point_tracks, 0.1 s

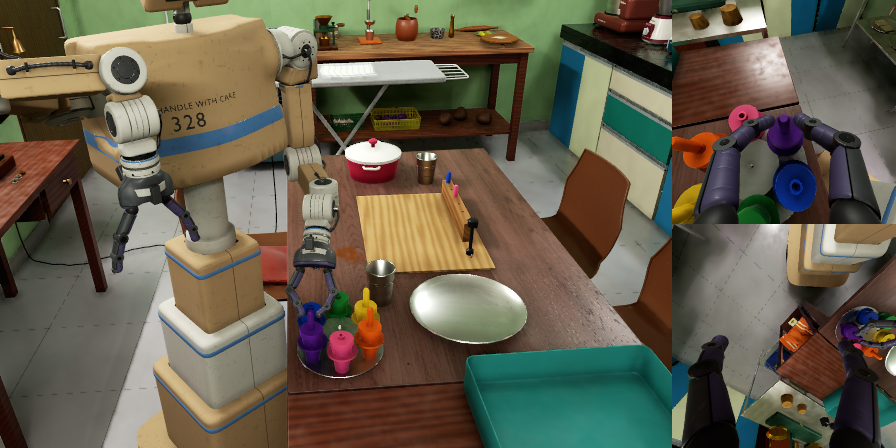R -312 44 1027, 2 88 48, 74 -34 59, 126, tips 0 -74 146, 0 74 147. L -53 182 1234, -6 92 -38, -99 -3 11, 21, tips 0 19 146, 0 -18 146. Base. Camera 882, -2 -88 -48
0: (144.5, 185.6, 0.970)
1: (116.6, 263.7, 0.985)
2: (193.3, 233.5, 1.070)
3: (0.000, -0.074, 0.146)
4: (0.000, 0.074, 0.147)
10: (314.2, 255.9, 1.280)
11: (300.2, 309.4, 1.236)
12: (319.3, 310.2, 1.232)
13: (0.000, 0.019, 0.146)
14: (0.000, -0.018, 0.146)
base: (0.000, 0.000, 0.000)

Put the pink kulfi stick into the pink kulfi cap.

0: (144.4, 185.6, 0.970)
1: (116.6, 263.7, 0.985)
2: (193.2, 233.4, 1.070)
10: (322.1, 240.8, 1.276)
11: (308.3, 294.1, 1.231)
12: (330.0, 294.6, 1.228)
13: (0.000, 0.022, 0.146)
14: (0.000, -0.021, 0.146)
